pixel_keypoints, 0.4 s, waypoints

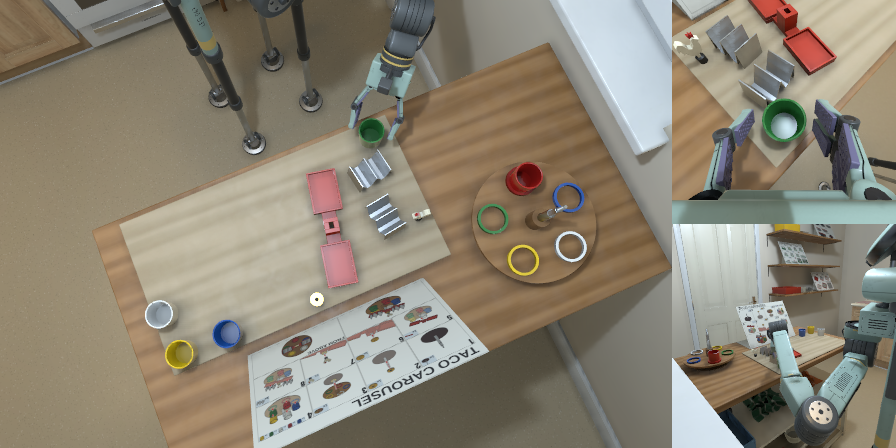R 82 -216 1098, -25 73 64, -93 -36 5, 75. Base. Camera 1120, 0 -17 -99

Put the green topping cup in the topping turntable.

R551289523548370522521354520 B500500500
